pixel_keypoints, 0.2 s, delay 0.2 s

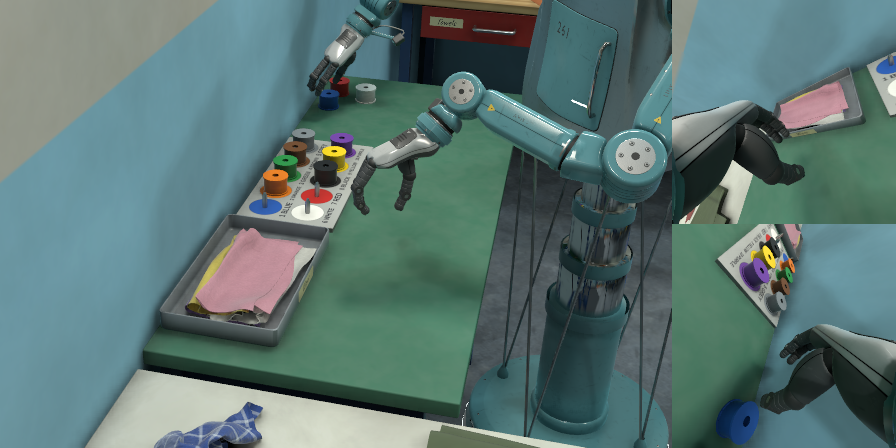R -21 -321 2249, -36 67 65, -56 40 -72, 63, tips 15 8 124, 22 86 126, 4 86 125. L 75 -35 1620, -14 88 44, 93 -3 37, 50, tips 15 -15 124, 21 -79 125, 4 -79 125. Base. Camera 917, 2 -87 -49

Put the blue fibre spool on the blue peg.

R513220523502272522484290519i500500500m500500500 L556368500565467500524468499t500500500m500500500
